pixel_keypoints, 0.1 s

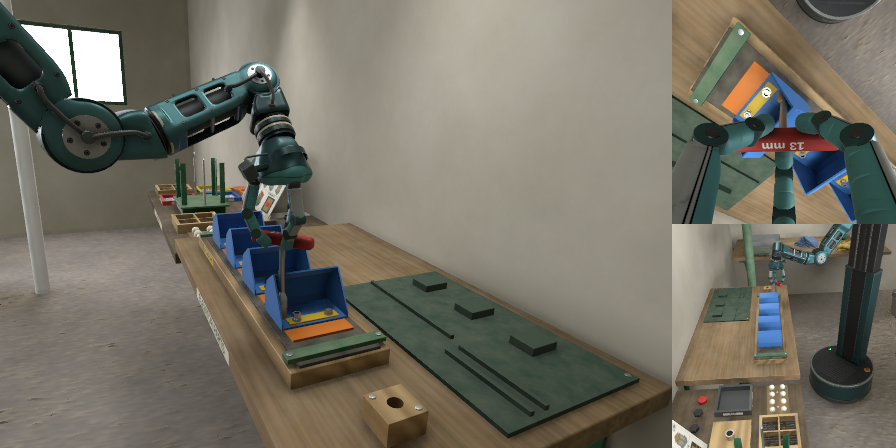R -91 22 698, -4 96 26, -63 -23 75, 26, tips 0 -19 153, 19 11 153, -20 11 154. Base. Camera 1242, 4 -97 -26

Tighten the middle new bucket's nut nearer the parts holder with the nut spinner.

R444409500448523509439515492t500504496i493496495m511494493 B500500500
